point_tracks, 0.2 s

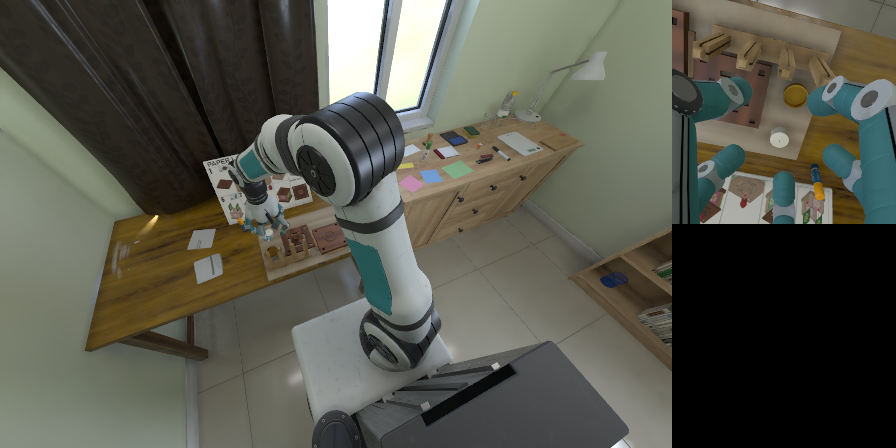R -228 13 776, 1 60 80, -95 -25 19, 67, tips 0 -48 147, 37 -12 147, 23 31 147, -23 31 147, -37 -12 147. Base. Head -22 53. Camera 1620, 0 -60 -80
0: (259.7, 203.7, 0.680)
1: (280.5, 230.1, 0.767)
2: (258.1, 223.8, 0.784)
3: (0.000, -0.048, 0.147)
4: (0.037, -0.012, 0.147)
5: (0.023, 0.031, 0.147)
6: (-0.023, 0.031, 0.147)
7: (-0.037, -0.012, 0.147)
base: (0.000, 0.000, 0.000)
head: (-0.381, 0.928)

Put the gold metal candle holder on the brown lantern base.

0: (257.6, 209.3, 0.693)
1: (276.4, 235.0, 0.780)
2: (257.7, 228.1, 0.797)
3: (0.000, -0.039, 0.147)
4: (0.032, -0.011, 0.146)
5: (0.020, 0.028, 0.146)
6: (-0.020, 0.028, 0.146)
7: (-0.032, -0.011, 0.146)
base: (0.000, 0.000, 0.001)
